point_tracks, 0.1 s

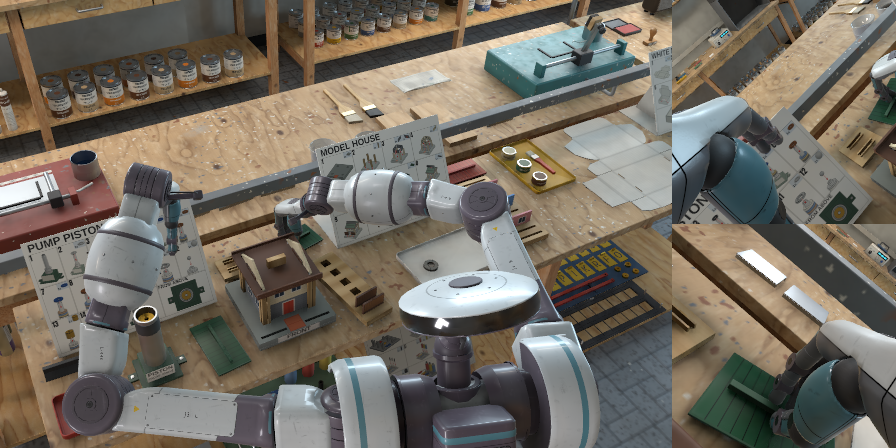R -135 41 2103, -2 75 66, -65 -51 56, 4, tips 21 44 153, 34 68 155, 9 68 154. L -391 9 1712, -3 75 66, 16 65 -74, 119, tips 22 14 152, 30 -130 154, 6 -130 154. Camera 1449, 3 -75 -66
0: (288.3, 205.6, 2.024)
1: (291.5, 239.1, 2.096)
2: (286.5, 234.9, 2.109)
3: (0.021, 0.044, 0.153)
4: (0.034, 0.068, 0.155)
5: (0.009, 0.068, 0.154)
10: (165.0, 187.4, 1.633)
11: (171.3, 246.4, 1.661)
12: (171.8, 208.2, 1.764)
13: (0.022, 0.014, 0.152)
14: (0.030, -0.130, 0.154)
15: (0.006, -0.130, 0.154)

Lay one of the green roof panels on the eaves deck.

0: (288.3, 205.5, 2.024)
1: (291.1, 238.7, 2.097)
2: (287.0, 235.1, 2.109)
3: (0.022, 0.057, 0.149)
4: (0.033, 0.062, 0.153)
5: (0.008, 0.062, 0.152)
10: (164.9, 187.4, 1.634)
11: (171.2, 246.4, 1.661)
12: (171.8, 208.2, 1.764)
